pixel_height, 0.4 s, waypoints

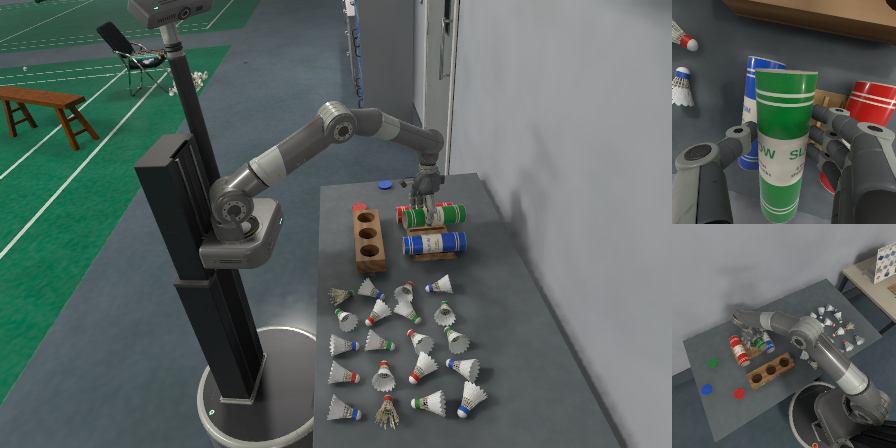R 242 1001 1378, -5 99 -14, -17 14 98, 64, tips 0 -45 176, 30 42 178, 0 42 178, -30 42 178. Base. Camera 1133, -6 59 80, 100 9 0

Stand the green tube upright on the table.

R441224164463464515485t500513498i500493499m500492499r500492499 B500500500
